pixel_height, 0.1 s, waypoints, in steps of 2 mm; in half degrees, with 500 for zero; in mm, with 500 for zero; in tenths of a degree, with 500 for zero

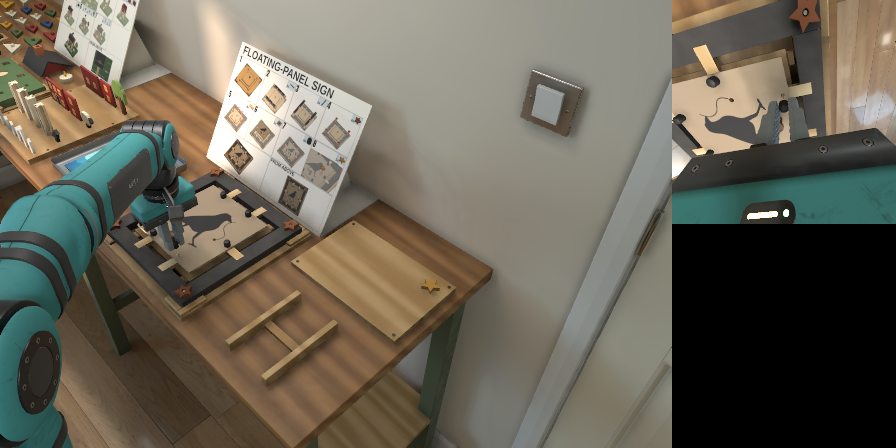R -314 766 807, 0 100 0, -71 0 -70, 13. Base. Camera 1642, 0 67 75, 100 0 0

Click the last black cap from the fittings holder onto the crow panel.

R175247429499500500487 B501501500
